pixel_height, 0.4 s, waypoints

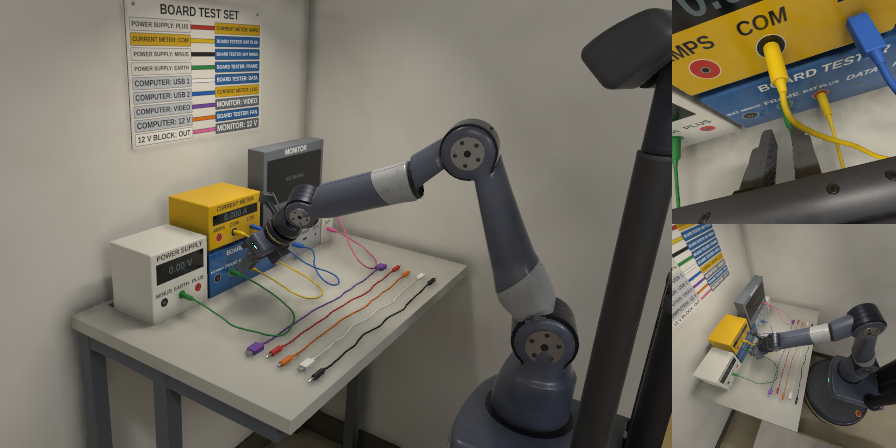R -168 494 1157, -56 75 36, 54 0 84, 17. Base. Camera 569, 2 32 95, 100 -6 0

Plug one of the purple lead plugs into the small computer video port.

R275242141500527500505 B500500500
